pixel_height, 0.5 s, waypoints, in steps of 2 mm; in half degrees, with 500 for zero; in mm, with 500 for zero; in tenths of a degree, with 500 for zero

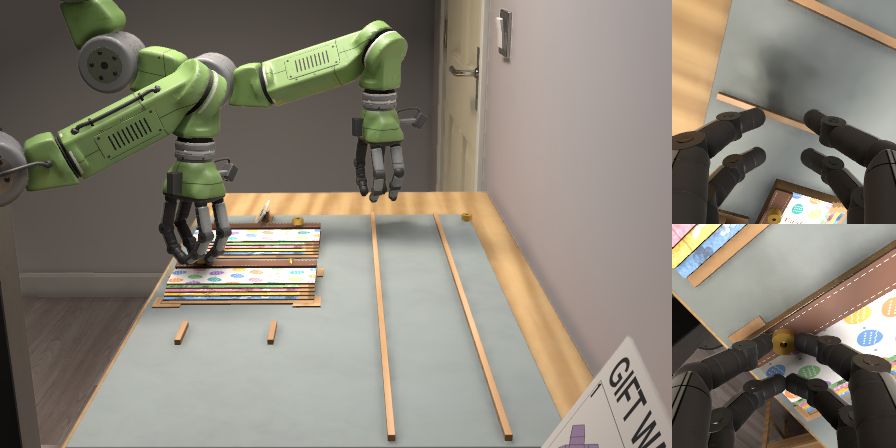R -224 439 1250, -6 99 -8, 83 0 -55, 14, tips 18 -15 146, 18 15 146, -18 7 143, -18 -6 143. L 72 405 1496, 0 100 0, 33 0 -95, 30, tips 18 23 147, 18 -23 147, -18 -23 147, -18 23 146. Base. Camera 1289, 0 30 95, 100 1 0

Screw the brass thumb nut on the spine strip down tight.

R196253427500458500503t500498500i500502500m500501500r500499500 L377189442500500500501t500500500i500500500m500500500r500500500 B500500500
